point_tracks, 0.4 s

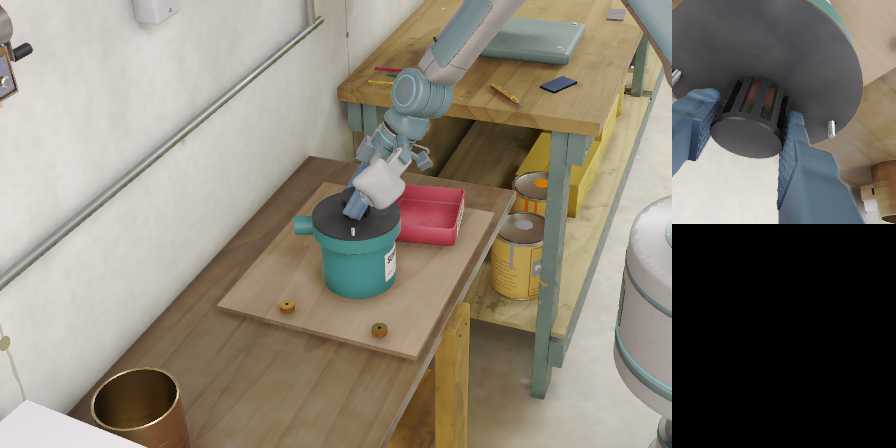R 32 -26 1549, -43 74 51, -3 55 -83, 50. Base. Camera 1017, -6 -83 -55
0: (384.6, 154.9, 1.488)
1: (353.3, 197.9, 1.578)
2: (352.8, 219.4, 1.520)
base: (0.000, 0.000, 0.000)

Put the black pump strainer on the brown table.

0: (384.2, 149.9, 1.483)
1: (352.8, 194.9, 1.569)
2: (352.4, 213.3, 1.518)
